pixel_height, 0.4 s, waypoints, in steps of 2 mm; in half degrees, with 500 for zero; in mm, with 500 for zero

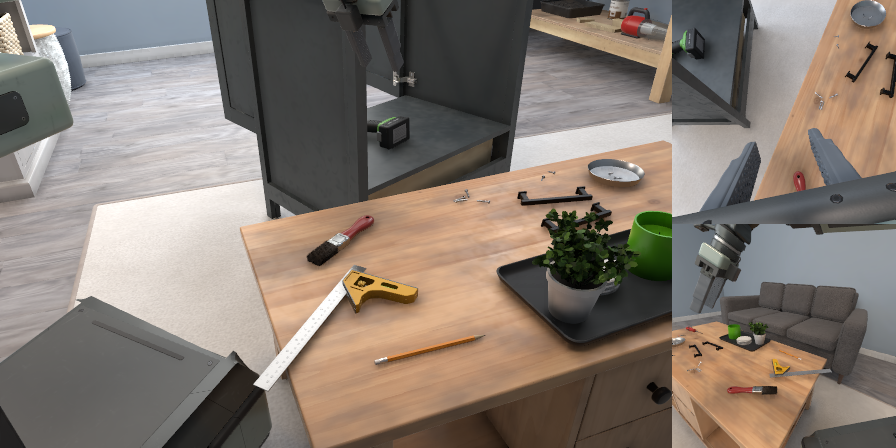R 68 250 958, 31 87 39, 79 -1 -61, 56. Camera 994, -2 52 85, 100 5 0

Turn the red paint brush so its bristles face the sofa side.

R380114321
